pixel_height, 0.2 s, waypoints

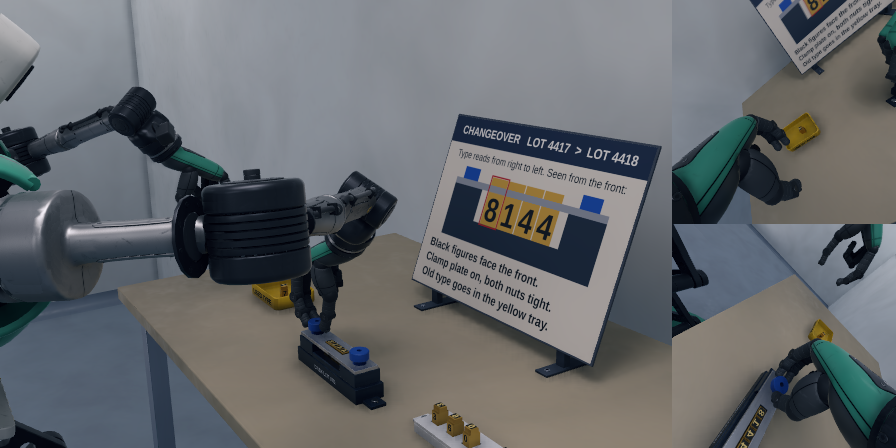R -43 444 1083, 1 100 0, -62 1 79, 18, tips 15 30 124, 23 64 125, 6 63 125, -9 40 59, -21 39 53. L -227 346 1290, 0 100 -1, -87 0 -49, 51, tips 15 -14 124, 23 -80 126, 6 -79 125, -10 -40 66, -21 -39 59. Base. Camera 511, -1 27 96, 100 4 0

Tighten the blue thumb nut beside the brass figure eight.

R316319068502551501485t503526490i498487496m500487494r499501497l500501498 L207221165500500500501t500500500r500500500l500500499 B500500500
